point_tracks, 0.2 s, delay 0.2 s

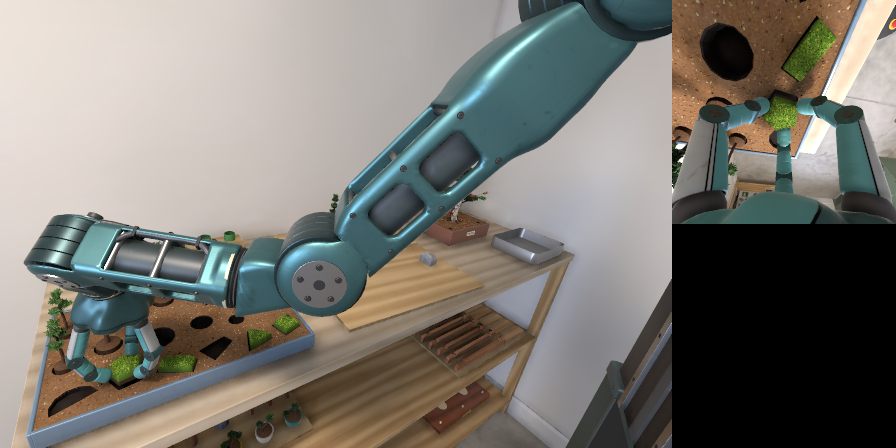R -322 214 496, -11 92 37, 25 39 -89, 37, tips 0 -28 152, 23 13 151, -22 13 152. Base. Camera 477, 10 -92 -37
0: (113.2, 297.4, 0.451)
1: (130.3, 349.1, 0.521)
2: (118.3, 377.9, 0.471)
3: (0.000, -0.028, 0.152)
4: (0.023, 0.013, 0.151)
5: (-0.022, 0.013, 0.152)
base: (0.000, 0.000, 0.000)

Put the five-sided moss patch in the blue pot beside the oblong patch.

0: (114.0, 303.5, 0.454)
1: (129.6, 357.7, 0.518)
2: (120.6, 379.0, 0.481)
3: (0.000, -0.021, 0.149)
4: (0.017, 0.007, 0.148)
5: (-0.016, 0.006, 0.148)
